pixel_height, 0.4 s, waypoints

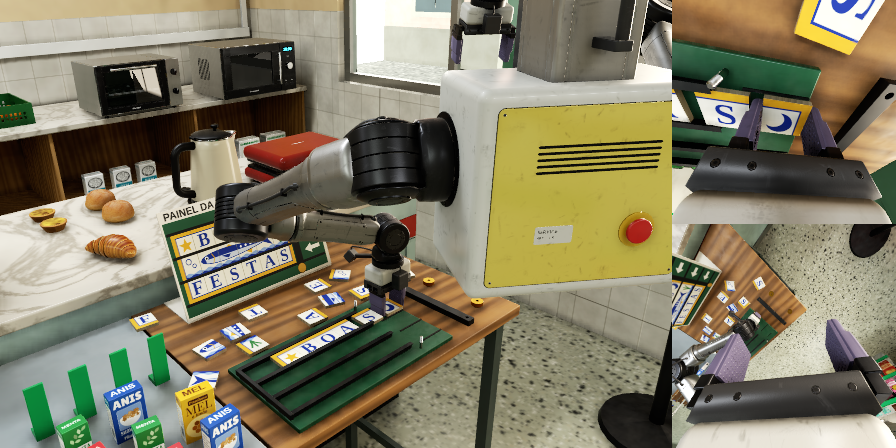R 302 153 1275, -2 98 20, 99 0 12, 94. L 101 673 1132, 0 100 -1, 75 0 66, 49. Base. Camera 697, -1 39 92, 100 2 0

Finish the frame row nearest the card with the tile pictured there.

R479054544 L373310024500500500515 B500500500
